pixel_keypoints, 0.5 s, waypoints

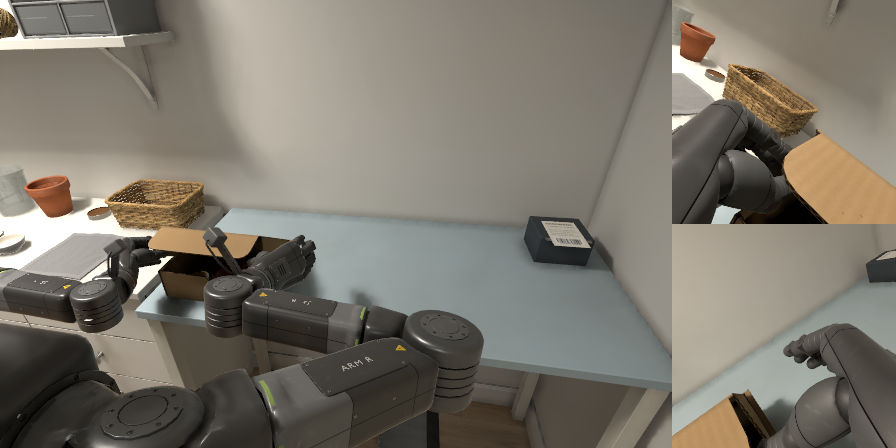R -119 56 756, -25 -6 97, 90 -38 21, 96, tips 15 -10 124, 21 103 125, 4 104 126, -12 105 122, -28 103 103. L -383 50 838, 52 -14 84, 77 49 -40, 0, tips 16 -37 125, 22 -54 126, 4 -51 123, -13 -51 120, -28 -50 109. Base. Camera 567, -4 -86 -50

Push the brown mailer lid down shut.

R488453591434500499473478573t500500500i500502499m500500500r500501500l500499500 L277548500333535502330530499t497486495i498515494m500500500r500500500l500500500 B500500500
